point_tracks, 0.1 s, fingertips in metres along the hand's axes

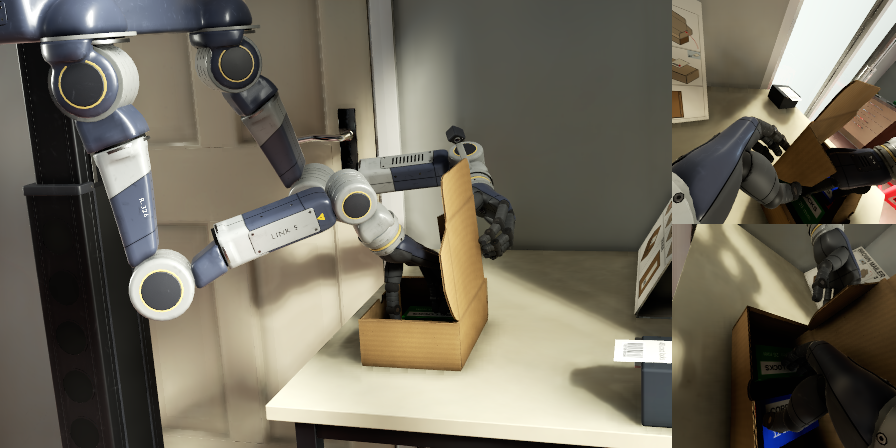R 130 139 1431, 12 98 16, 81 -19 56, 72, tips 15 3 125, 21 91 126, 4 91 125, -12 91 122, -27 91 108. L 224 25 1492, -50 67 -55, -78 -8 62, 46, tips 15 -12 124, 22 -73 126, 4 -73 126, -13 -68 121, -28 -68 110. Base. Camera 498, -7 -97 -21
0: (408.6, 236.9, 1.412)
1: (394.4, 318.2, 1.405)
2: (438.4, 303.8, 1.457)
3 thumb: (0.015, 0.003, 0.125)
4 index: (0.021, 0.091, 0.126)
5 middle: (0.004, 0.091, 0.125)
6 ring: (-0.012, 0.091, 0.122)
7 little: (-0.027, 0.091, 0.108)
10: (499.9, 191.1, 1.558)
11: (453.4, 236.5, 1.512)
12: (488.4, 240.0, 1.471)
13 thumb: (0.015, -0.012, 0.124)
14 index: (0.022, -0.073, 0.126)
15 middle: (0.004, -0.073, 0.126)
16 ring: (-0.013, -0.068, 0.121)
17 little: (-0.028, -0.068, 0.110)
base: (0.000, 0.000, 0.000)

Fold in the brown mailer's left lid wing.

0: (408.2, 244.4, 1.414)
1: (397.0, 324.4, 1.411)
2: (434.0, 312.5, 1.454)
3 thumb: (0.017, 0.010, 0.124)
4 index: (0.021, 0.086, 0.126)
7 little: (-0.027, 0.093, 0.108)
10: (503.4, 187.5, 1.587)
11: (453.9, 231.4, 1.547)
12: (496.2, 235.7, 1.496)
13 thumb: (0.015, -0.011, 0.124)
14 index: (0.020, -0.089, 0.122)
15 middle: (0.004, -0.080, 0.124)
16 ring: (-0.013, -0.077, 0.122)
17 little: (-0.028, -0.078, 0.110)
